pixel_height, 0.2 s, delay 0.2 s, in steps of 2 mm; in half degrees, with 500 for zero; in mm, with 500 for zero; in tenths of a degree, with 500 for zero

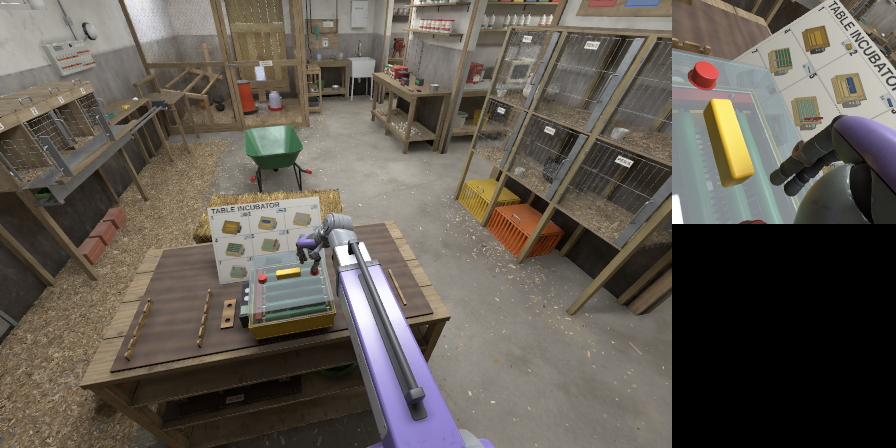R -91 653 621, 0 100 0, -78 0 62, 33, tips 16 24 122, 23 71 123, 7 71 123, -8 32 78, -18 32 70. Base. Camera 1696, 0 62 79, 100 0 0

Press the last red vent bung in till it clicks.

R308264516500500500501t500499500i500500500m500500500r499500499l501501500
